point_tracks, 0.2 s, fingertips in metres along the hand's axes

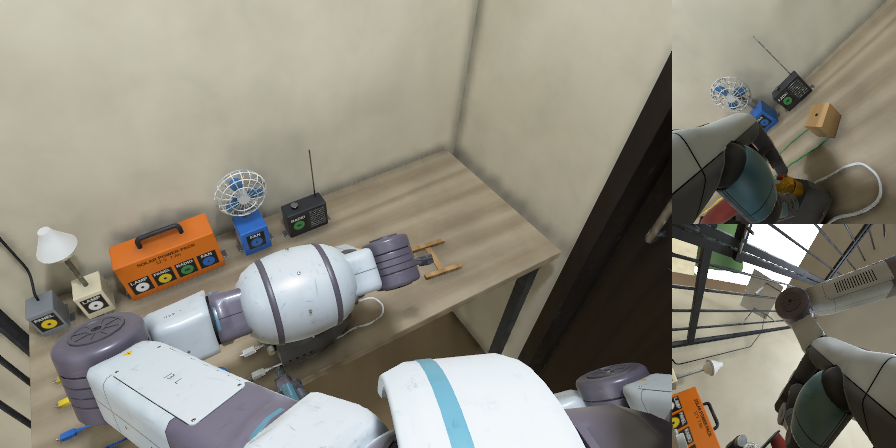R -98 287 858, -46 -65 60, -48 -39 -79, 0, tips 30 54 100, 26 60 154, 8 54 93. L 10 151 982, -17 74 65, 54 62 -57, 14, tips 21 -33 153, 23 -82 154, 9 -53 85. Camera 927, -6 -68 -73
0: (310.5, 432.7, 0.785)
1: (286.2, 374.7, 0.866)
2: (280.2, 373.3, 0.850)
3 thumb: (0.030, 0.054, 0.100)
4 index: (0.026, 0.060, 0.154)
5 middle: (0.008, 0.054, 0.093)
10: (350.0, 253.9, 0.904)
11: (343.6, 297.9, 0.973)
12: (335.2, 286.9, 0.992)
13 thumb: (0.021, -0.033, 0.153)
14 index: (0.023, -0.082, 0.154)
15 middle: (0.009, -0.053, 0.085)

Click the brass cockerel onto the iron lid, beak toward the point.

0: (310.4, 432.6, 0.786)
1: (286.2, 374.6, 0.866)
2: (280.2, 373.3, 0.850)
3 thumb: (0.030, 0.055, 0.100)
4 index: (0.026, 0.058, 0.154)
10: (350.1, 254.0, 0.904)
11: (343.7, 297.9, 0.973)
12: (335.2, 287.0, 0.992)
13 thumb: (0.021, -0.034, 0.153)
15 middle: (0.009, -0.053, 0.088)
